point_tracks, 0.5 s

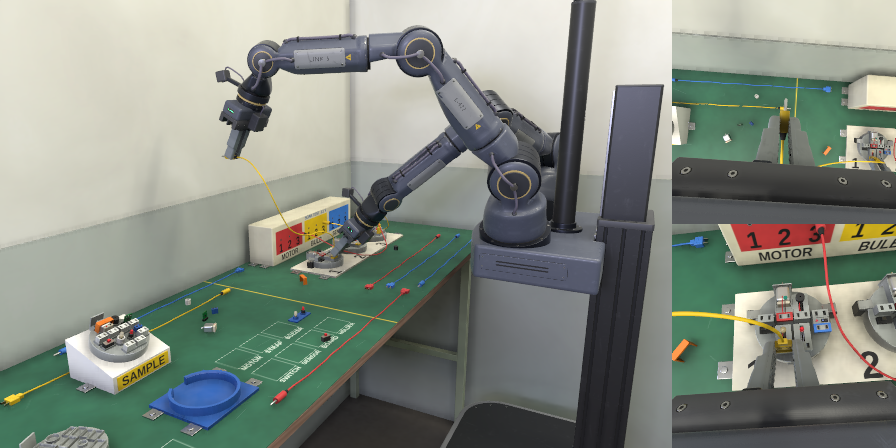R 5 73 1473, -56 66 50, 49 -22 84, 18. L -232 -161 1196, -39 81 43, 50 -21 84, 9. Base. Camera 483, -1 -97 -24
0: (361.9, 220.5, 1.414)
1: (333.3, 251.0, 1.458)
2: (339.9, 247.5, 1.489)
10: (249.1, 103.3, 1.144)
11: (236.3, 151.1, 1.208)
12: (227.7, 152.3, 1.183)
base: (0.000, 0.000, 0.000)

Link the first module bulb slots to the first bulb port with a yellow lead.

0: (361.9, 224.5, 1.418)
1: (335.3, 254.4, 1.468)
2: (338.9, 252.5, 1.485)
10: (249.0, 103.2, 1.144)
11: (234.9, 151.3, 1.204)
12: (229.0, 152.1, 1.187)
